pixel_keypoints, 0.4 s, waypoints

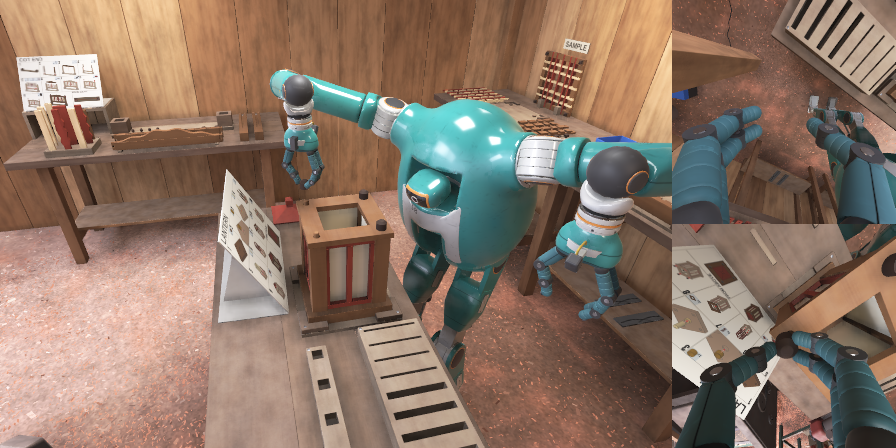R -87 -116 1083, 1 85 53, 93 19 -32, 15, tips 0 -15 144, 12 17 145, -12 16 146. L 393 126 691, 1 85 53, -68 -39 63, 49, tips 0 34 145, 12 -33 146, -12 -32 146. Base. Camera 766, -1 -85 -53

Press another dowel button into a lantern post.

R465380499465444497472445501t500526486i500477490m500476489 L751523500707594502751626498t500500500i500500500m500499500 B500500500
